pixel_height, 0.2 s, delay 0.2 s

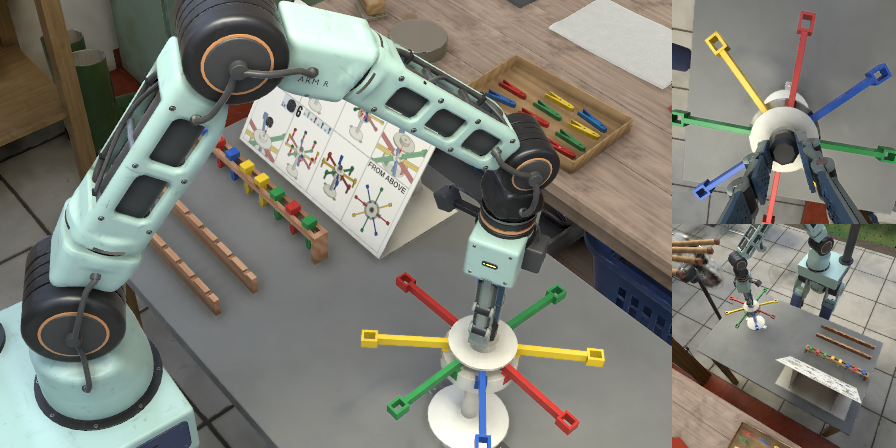R 195 927 748, -1 100 0, 43 1 90, 30. Base. Camera 1152, 0 71 70, 100 0 0

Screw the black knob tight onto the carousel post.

R485321222499578499470 B500500500
